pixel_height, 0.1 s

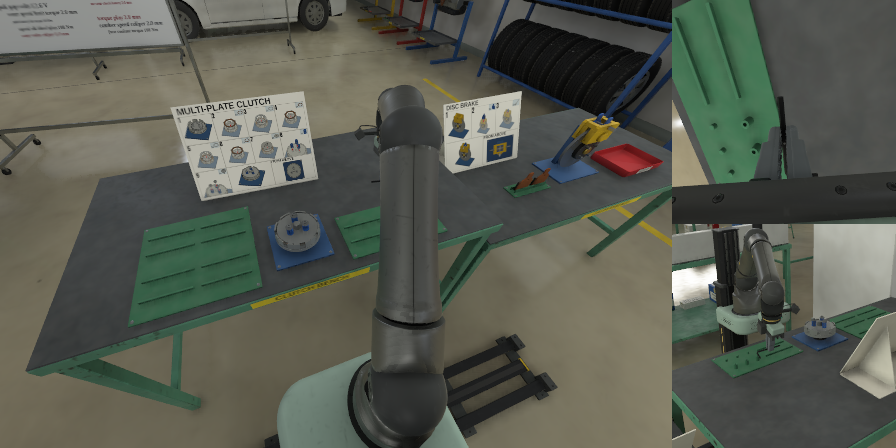R 154 535 666, 1 97 -25, -18 24 95, 5. Base. Camera 626, 0 75 66, 100 0 0

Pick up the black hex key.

R377176110488515498495 B500500500
